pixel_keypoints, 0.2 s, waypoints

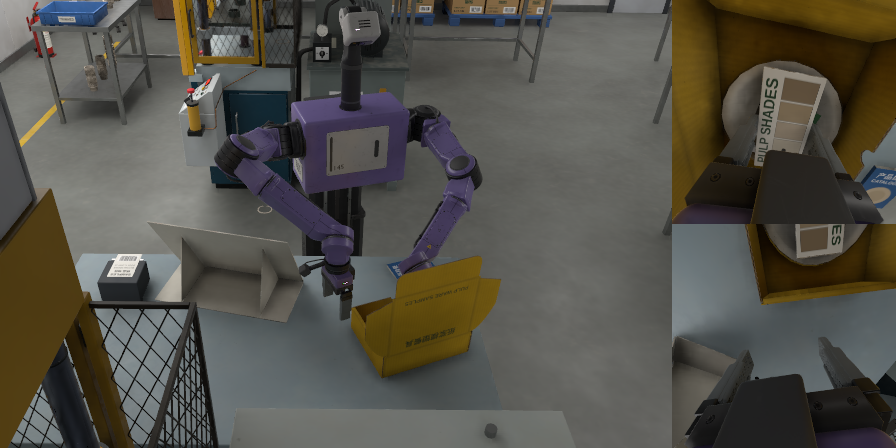R 1 215 1613, -2 83 56, 44 51 -74, 94. L 206 285 1669, -1 82 58, -37 -54 76, 70. Base. Camera 2047, 1 -83 -56

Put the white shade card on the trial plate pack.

R500565500 L575604502566638500578667504 B500500500
